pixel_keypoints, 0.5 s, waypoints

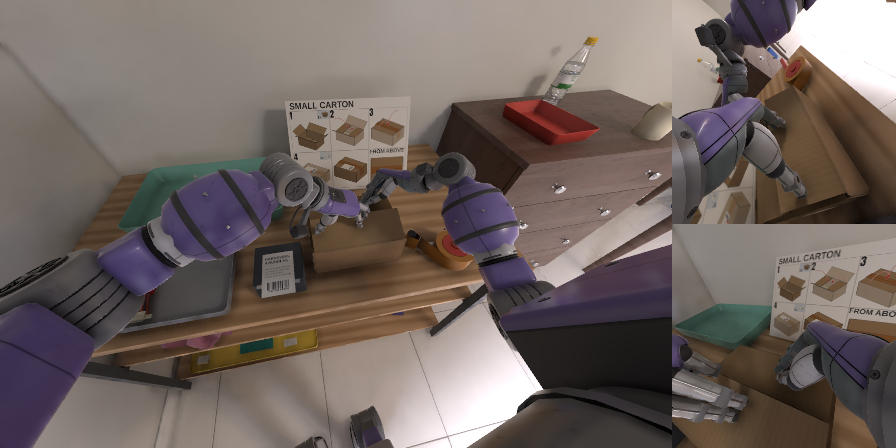R 84 -63 614, -63 65 42, -34 -72 60, 0, tips 14 42 123, 21 51 126, 4 50 125, -12 52 122. L 10 3 553, -6 44 90, -96 21 -17, 96, tips 15 10 124, 24 -99 126, 6 -105 125, -10 -40 66. Base. Head -22 50. Camera 566, 0 -64 -77

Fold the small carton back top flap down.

R562416505531469504528462504t501503500i500497499m500499500r500500500 L507473542480512537523497537t500499501i500495498m500501500r500500500 B500500500
